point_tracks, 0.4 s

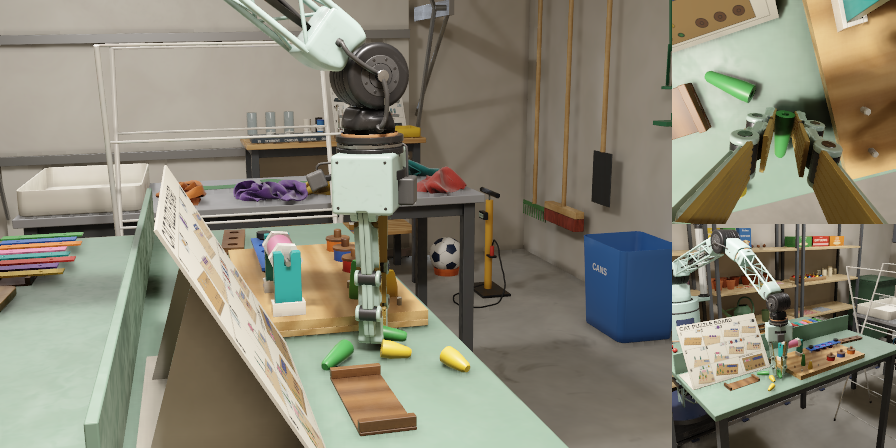R 52 137 1108, 3 98 20, 24 -20 95, 22. Base. Camera 396, -2 -98 -20
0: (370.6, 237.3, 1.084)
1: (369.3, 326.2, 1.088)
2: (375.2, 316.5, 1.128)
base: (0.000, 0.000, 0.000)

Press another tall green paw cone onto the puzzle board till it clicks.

0: (377.2, 235.1, 1.097)
1: (372.7, 319.9, 1.115)
2: (382.9, 316.8, 1.127)
